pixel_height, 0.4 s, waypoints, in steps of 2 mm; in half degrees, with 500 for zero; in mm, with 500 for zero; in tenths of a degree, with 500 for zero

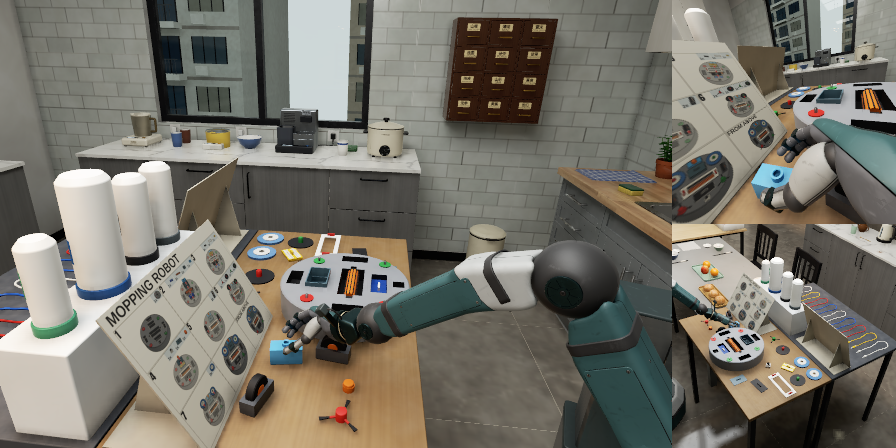R -90 581 764, -77 63 -5, -6 0 100, 49, tips 15 15 125, 24 79 125, 6 79 125. Base. Camera 1495, 1 37 93, 100 -2 0

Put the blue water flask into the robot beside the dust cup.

R288345448500500500501t500500500i501500500m500500500 B500500500
